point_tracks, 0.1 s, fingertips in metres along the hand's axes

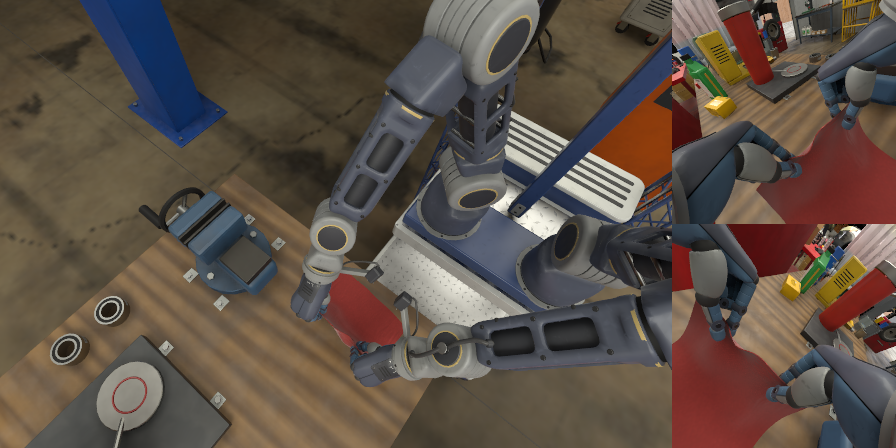R -32 173 687, 14 46 87, -62 73 -29, 0, tips 12 32 106, 14 44 106, 5 37 53, -9 36 47. L 39 234 658, -24 2 97, 79 -57 21, 0, tips 12 -32 106, 14 -43 106, 5 -38 53, -8 -36 47. Camera 1664, 3 -45 -89
0: (305.6, 294.4, 0.582)
1: (321.9, 308.0, 0.689)
2: (315.4, 316.2, 0.684)
3 thumb: (0.012, 0.032, 0.106)
4 index: (0.014, 0.044, 0.106)
5 middle: (0.005, 0.037, 0.053)
6 ring: (-0.009, 0.036, 0.047)
10: (379.6, 373.6, 0.542)
11: (360.2, 344.7, 0.660)
12: (351.9, 351.7, 0.656)
13 thumb: (0.012, -0.032, 0.106)
14 index: (0.014, -0.043, 0.106)
15 middle: (0.005, -0.038, 0.053)
16 ring: (-0.008, -0.036, 0.047)

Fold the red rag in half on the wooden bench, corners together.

0: (284.6, 317.1, 0.569)
1: (305.0, 326.9, 0.677)
2: (298.3, 335.5, 0.671)
3 thumb: (0.013, 0.045, 0.101)
4 index: (0.015, 0.032, 0.101)
10: (358.6, 399.1, 0.530)
11: (342.9, 364.5, 0.648)
12: (334.3, 371.7, 0.644)
13 thumb: (0.013, -0.047, 0.101)
14 index: (0.016, -0.031, 0.101)
15 middle: (0.005, -0.037, 0.053)
